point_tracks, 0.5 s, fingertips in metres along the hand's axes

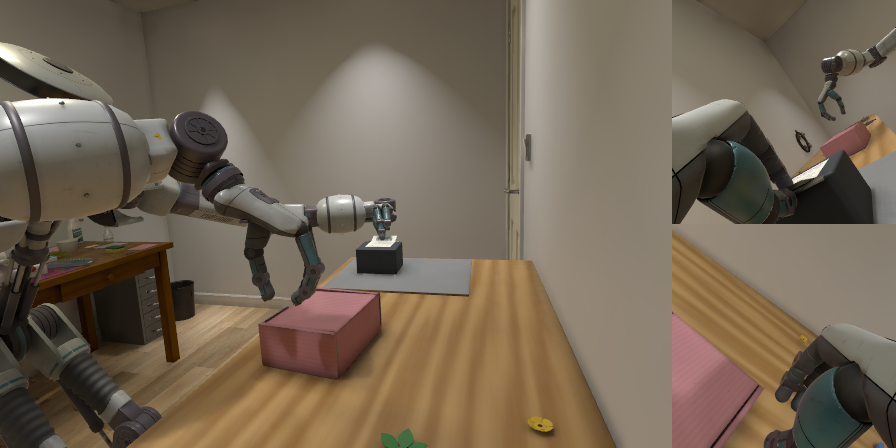R -80 100 646, 7 99 16, 96 -2 -27, 34, tips 22 31 154, 30 85 154, 6 85 154. L 150 43 1334, -1 75 -66, 9 65 75, 0, tips 22 -50 152, 24 -69 155, 8 -54 82. Base. Camera 351, -6 -99 -16
0: (276.3, 210.7, 0.627)
1: (267.0, 287.5, 0.653)
2: (299.6, 288.2, 0.639)
3 thumb: (0.022, 0.031, 0.154)
4 index: (0.030, 0.085, 0.154)
5 middle: (0.006, 0.085, 0.154)
10: (379.8, 208.8, 1.412)
11: (382.2, 238.4, 1.341)
12: (382.2, 234.4, 1.326)
13 thumb: (0.022, -0.050, 0.152)
14 index: (0.024, -0.069, 0.155)
15 middle: (0.008, -0.054, 0.082)
base: (0.000, 0.000, 0.000)

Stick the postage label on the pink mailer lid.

3 thumb: (0.022, 0.030, 0.154)
10: (379.7, 202.0, 1.409)
11: (382.1, 231.4, 1.338)
12: (382.0, 227.4, 1.323)
13 thumb: (0.023, -0.056, 0.150)
14 index: (0.026, -0.056, 0.150)
15 middle: (0.008, -0.055, 0.079)
